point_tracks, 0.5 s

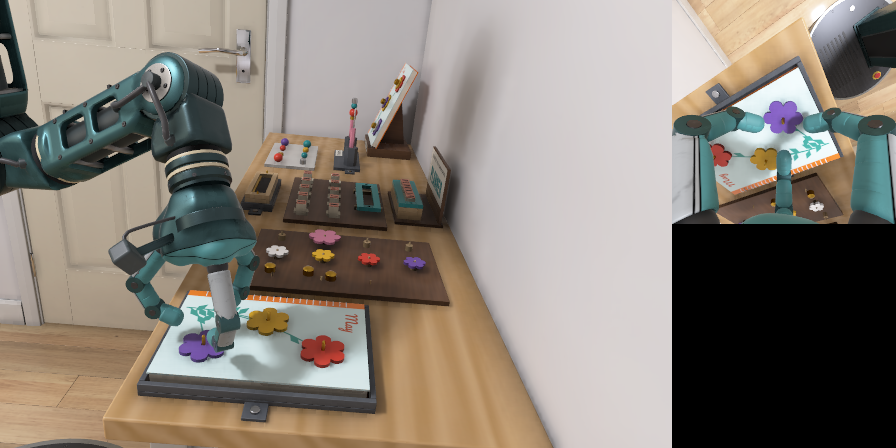R -138 109 541, -8 91 40, -50 -39 78, 48, tips 0 -33 137, 28 16 137, -28 16 137. Camera 371, 9 -91 -40
0: (203.3, 222.5, 0.493)
1: (215.6, 343.4, 0.515)
2: (196.5, 308.8, 0.567)
3: (0.000, -0.033, 0.137)
4: (0.028, 0.016, 0.137)
5: (-0.028, 0.016, 0.137)

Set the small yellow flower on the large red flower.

0: (258.9, 186.4, 0.565)
1: (272.1, 292.8, 0.589)
2: (242.0, 268.4, 0.636)
4: (0.027, 0.016, 0.136)
5: (-0.027, 0.016, 0.137)
